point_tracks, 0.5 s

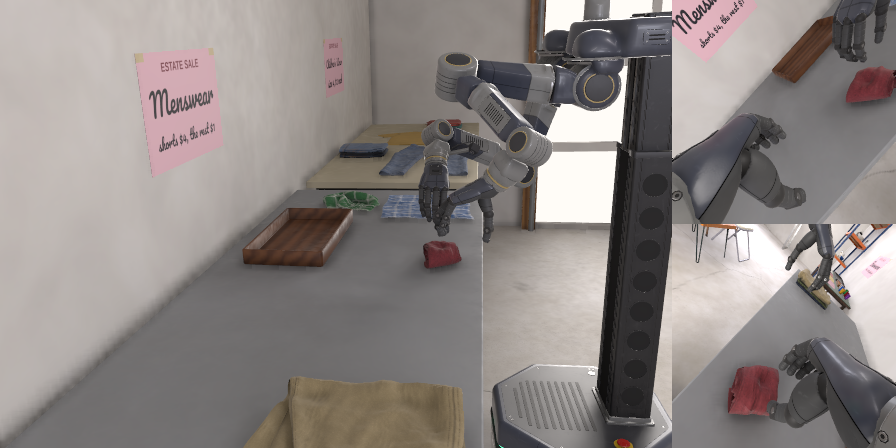R 279 -22 1614, 3 97 23, -21 23 -95, 46, tips 15 16 124, 21 77 125, 4 77 125, -13 78 122, -27 80 109. L 282 19 1319, -2 94 34, 87 19 -46, 76, tips 15 -1 124, 21 -93 126, 4 -92 125, -13 -92 122, -27 -91 109. Base. Camera 1357, -5 -95 -30
0: (439.7, 170.1, 1.587)
1: (440.0, 212.1, 1.646)
2: (439.0, 217.5, 1.583)
3: (0.015, 0.016, 0.124)
4: (0.021, 0.077, 0.125)
5: (0.004, 0.077, 0.125)
6: (-0.013, 0.078, 0.122)
7: (-0.027, 0.080, 0.109)
10: (469.9, 178.3, 1.278)
11: (486.2, 235.9, 1.296)
12: (443.6, 227.3, 1.341)
13: (0.015, -0.001, 0.124)
14: (0.021, -0.093, 0.126)
15: (0.004, -0.092, 0.125)
16: (-0.013, -0.092, 0.122)
17: (-0.027, -0.091, 0.109)
base: (0.000, 0.000, 0.000)

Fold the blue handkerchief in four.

0: (436.9, 162.1, 1.641)
1: (439.1, 203.3, 1.698)
2: (433.2, 207.8, 1.638)
3: (0.015, 0.016, 0.125)
5: (0.004, 0.078, 0.125)
7: (-0.027, 0.079, 0.109)
15: (0.004, -0.093, 0.125)
16: (-0.013, -0.093, 0.122)
17: (-0.028, -0.094, 0.107)
